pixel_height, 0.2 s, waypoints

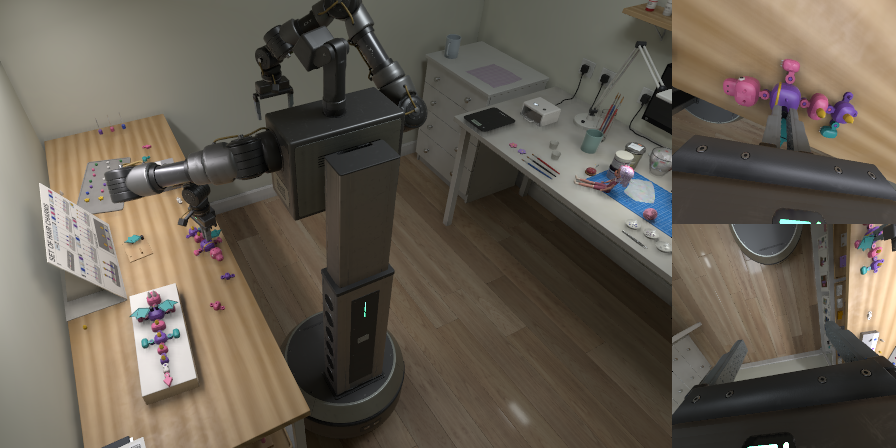R -220 882 1547, 0 100 0, -89 0 -45, 110. L -479 1245 1285, 0 100 0, -69 0 73, 9. Base. Camera 1299, 0 68 73, 100 0 0

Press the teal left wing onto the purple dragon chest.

R274111417500500500500 L206235053500500500491 B500500499
